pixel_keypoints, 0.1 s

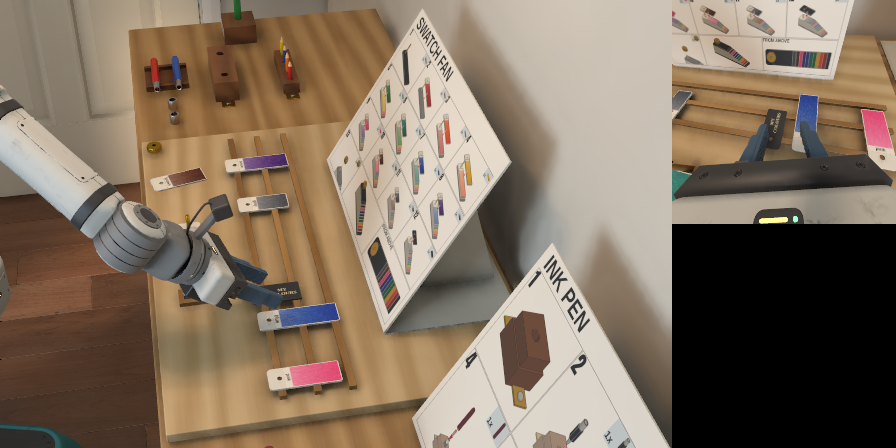R -98 86 1426, 69 31 65, 43 55 -72, 45. Camera 1003, 0 -79 -61

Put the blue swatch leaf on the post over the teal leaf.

R366562500433584493444630491
